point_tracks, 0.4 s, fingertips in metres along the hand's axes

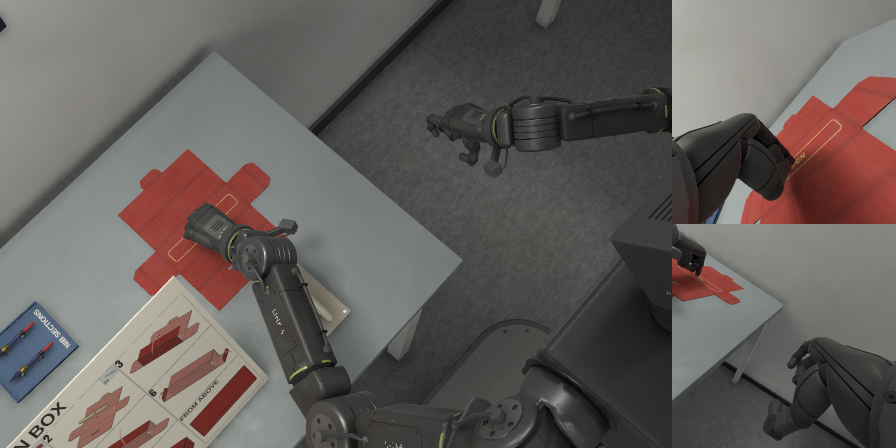R 187 -127 1500, -18 42 89, -74 -66 16, 30, tips 13 10 91, 13 69 91, 5 37 62, -9 34 56, -18 33 50. L -221 8 1525, -33 18 93, 70 71 11, 0, tips 18 -37 67, 15 -39 104, 5 -37 62, -9 -34 56, -19 -33 50. Base. Camera 1467, -1 -32 -95
0: (469.4, 108.7, 1.393)
1: (458.2, 156.5, 1.496)
2: (435.6, 137.1, 1.504)
3 thumb: (0.013, 0.010, 0.091)
4 index: (0.013, 0.069, 0.091)
5 middle: (0.005, 0.037, 0.062)
6 ring: (-0.009, 0.034, 0.056)
7 little: (-0.018, 0.033, 0.050)
10: (219.4, 213.8, 1.414)
11: (208.7, 231.6, 1.526)
12: (200.3, 223.2, 1.524)
13 thumb: (0.018, -0.037, 0.067)
14 index: (0.015, -0.039, 0.104)
15 middle: (0.005, -0.037, 0.062)
16 ring: (-0.009, -0.034, 0.056)
17 little: (-0.019, -0.033, 0.050)
base: (0.000, 0.000, 0.000)

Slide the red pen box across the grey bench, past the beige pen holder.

0: (469.3, 108.7, 1.393)
1: (458.1, 156.4, 1.496)
2: (435.7, 137.2, 1.504)
6 ring: (-0.008, 0.034, 0.055)
10: (220.8, 217.6, 1.428)
11: (209.8, 234.6, 1.540)
12: (201.5, 226.3, 1.538)
14 index: (0.014, -0.041, 0.105)
